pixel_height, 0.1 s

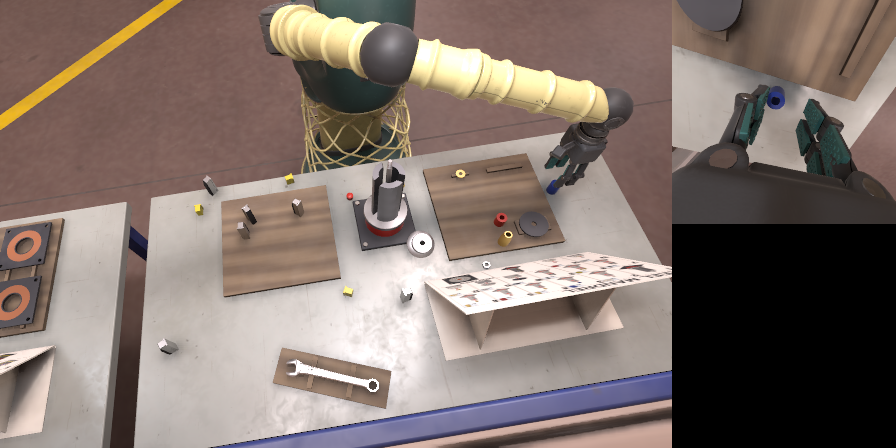R 532 922 603, 0 100 -1, -15 1 99, 48. Base. Camera 993, -5 89 45, 100 6 0

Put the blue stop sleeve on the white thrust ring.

R560172068
